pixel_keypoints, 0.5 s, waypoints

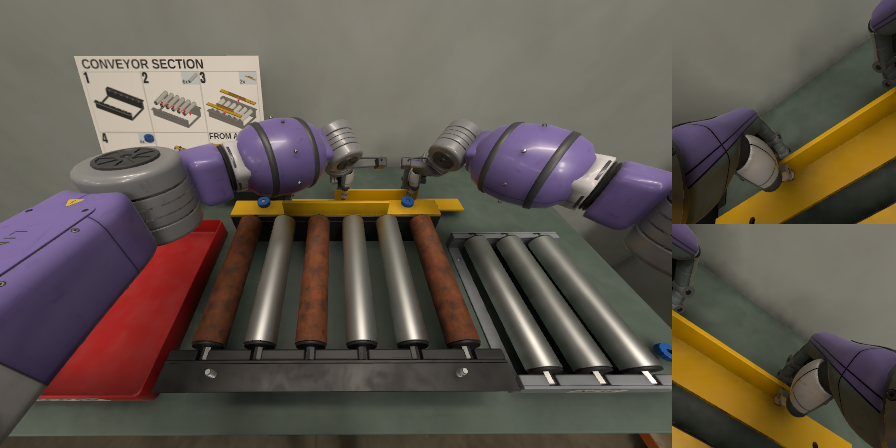R 201 -85 622, 0 68 73, 0 -73 68, 0, tips 15 40 123, 23 54 125, 6 54 125, -10 43 56. L 21 -84 622, 0 68 73, 1 73 -68, 0, tips 16 -40 123, 24 -54 126, 6 -54 124, -10 -43 56. Base. Head 0 47. Camera 448, 0 -68 -73

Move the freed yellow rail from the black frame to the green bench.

R580407528570465525568458524t508549464i494473485m497472480r500500500 L508408529507466525506459525t507451462i492529483m498525482r500500500 B500500500
